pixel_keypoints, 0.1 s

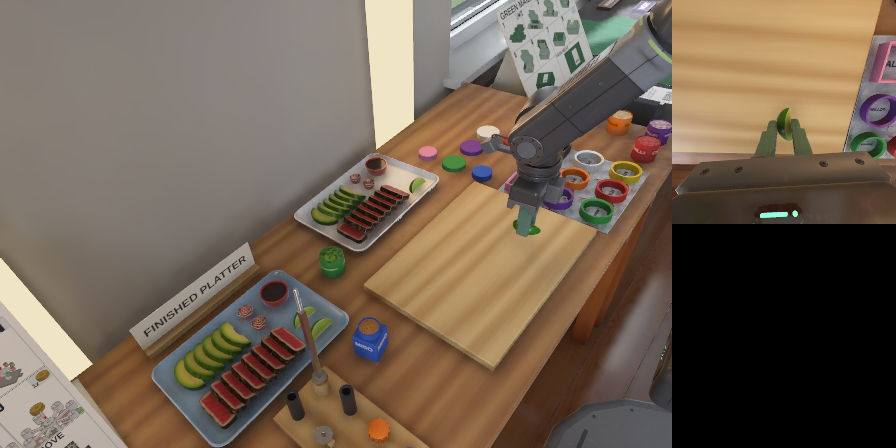R 350 1 869, 12 74 67, 60 -59 54, 20. Base. Camera 693, -12 -74 -67

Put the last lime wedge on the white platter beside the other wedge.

R669400544655483546668471534 B500500500
